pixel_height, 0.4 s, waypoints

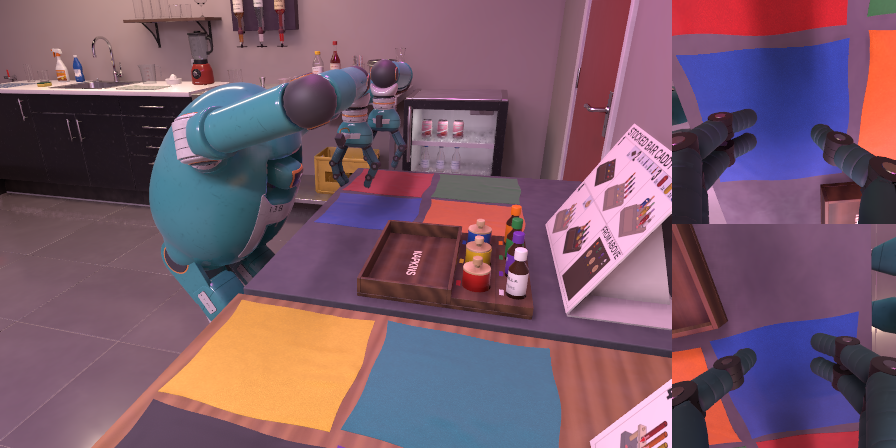R 39 356 1136, 0 100 -1, -89 0 45, 46, tips 0 -32 145, 12 30 146, -12 30 146. L 124 355 1304, 1 100 -1, 90 -1 -44, 46, tips 0 32 145, 12 -31 146, -12 -31 146. Base. Camera 485, -1 38 92, 100 2 0

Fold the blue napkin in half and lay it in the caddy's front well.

R354179129500500500501t500500500i500500500m500500500 L383160130500500500501t500500500i500500500m500500500 B500492571
